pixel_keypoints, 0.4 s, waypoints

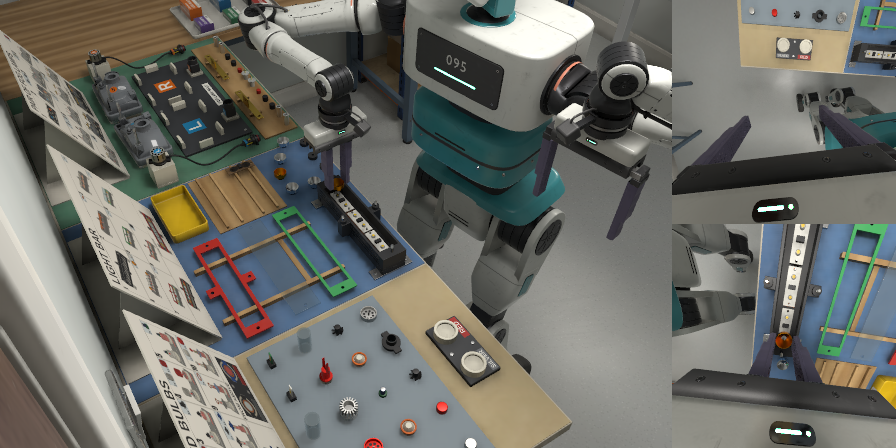R 2 -99 1491, 2 69 72, -85 39 -35, 30. L 390 -26 1081, 2 70 72, -68 -51 52, 128. Base. Camera 1908, -2 -70 -72

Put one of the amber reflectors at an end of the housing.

R499374504508432502492442504 L756390500 B500500500
